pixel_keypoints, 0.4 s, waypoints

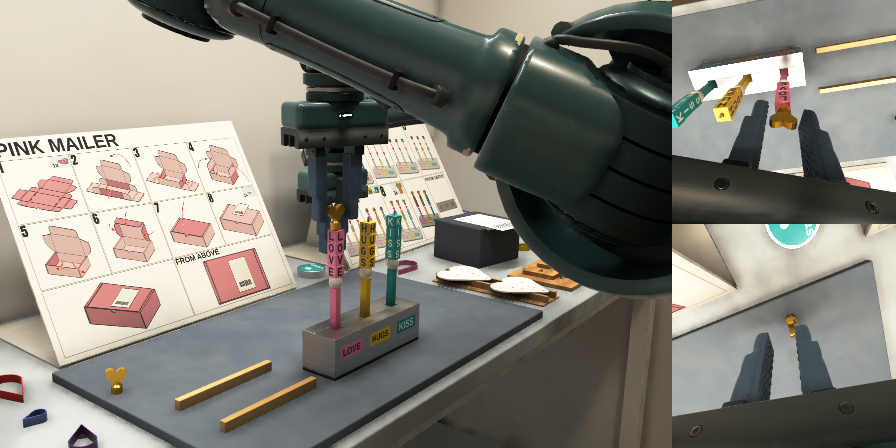R -6 32 1184, -1 97 22, 75 -14 64, 21. L -1 -16 831, 0 98 21, -89 10 -45, 28. Base. Camera 370, 1 -98 -22

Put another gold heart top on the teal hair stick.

R496418500 L498316500494482485503470514 B500500500
